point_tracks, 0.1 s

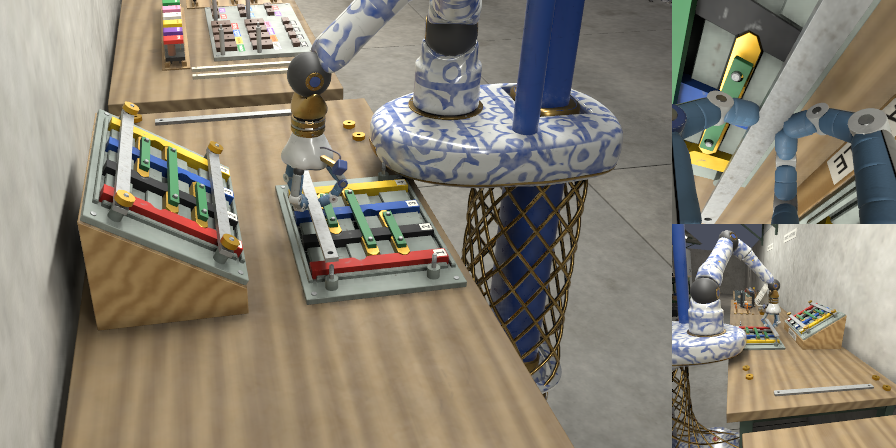R -55 -32 1470, -4 86 50, -98 5 -17, 13, tips 0 -29 132, 7 5 131, -4 4 131. Base. Camera 784, 0 -86 -51
0: (306.5, 145.4, 1.410)
1: (313.8, 205.0, 1.473)
2: (296.1, 205.9, 1.468)
3: (0.000, -0.029, 0.132)
4: (0.007, 0.005, 0.131)
5: (-0.004, 0.004, 0.131)
base: (0.000, 0.000, 0.000)

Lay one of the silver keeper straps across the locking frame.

0: (307.2, 147.4, 1.412)
1: (313.8, 206.7, 1.476)
2: (296.8, 207.4, 1.471)
3: (0.000, -0.015, 0.126)
4: (-0.010, -0.005, 0.114)
5: (0.013, -0.007, 0.113)
